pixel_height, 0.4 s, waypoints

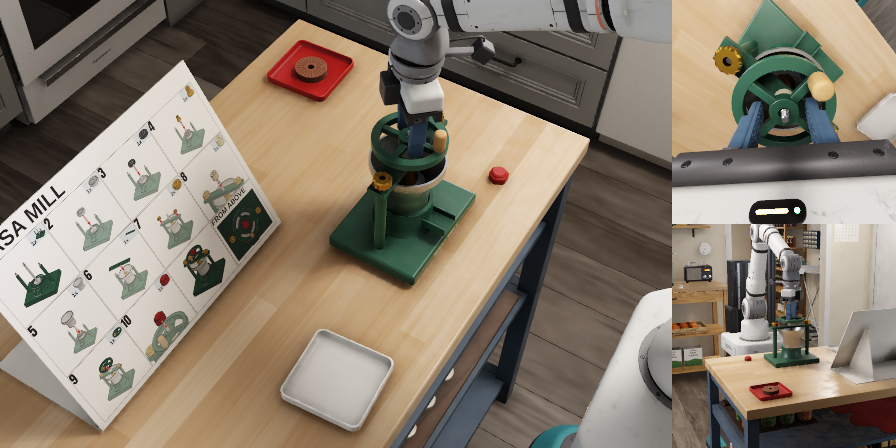R 100 923 930, -1 100 0, 21 0 -98, 46. Base. Camera 1116, 0 77 64, 100 0 0

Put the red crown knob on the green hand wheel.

R417103250500498500500 B500500500
